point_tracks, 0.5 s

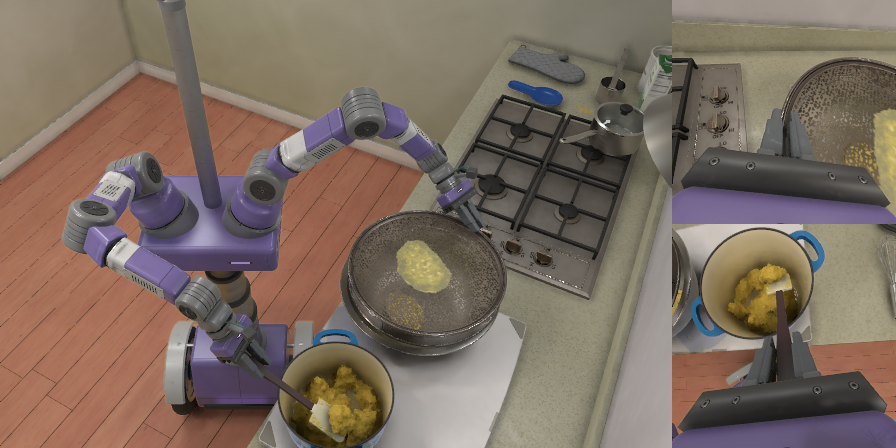R -167 312 1372, 49 72 48, -39 68 -62, 25. L 379 5 1694, 56 83 2, -74 50 -45, 11. Camera 1462, 0 -67 -74
0: (226.7, 330.6, 1.314)
1: (263.2, 357.4, 1.386)
2: (253.6, 374.3, 1.358)
10: (451.1, 187.9, 1.692)
11: (471.9, 227.9, 1.687)
12: (479.3, 222.0, 1.701)

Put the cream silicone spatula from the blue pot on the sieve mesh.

0: (225.2, 329.2, 1.311)
1: (260.2, 360.7, 1.373)
2: (255.9, 368.2, 1.361)
10: (451.1, 187.8, 1.692)
11: (472.1, 227.6, 1.688)
12: (478.9, 222.2, 1.701)
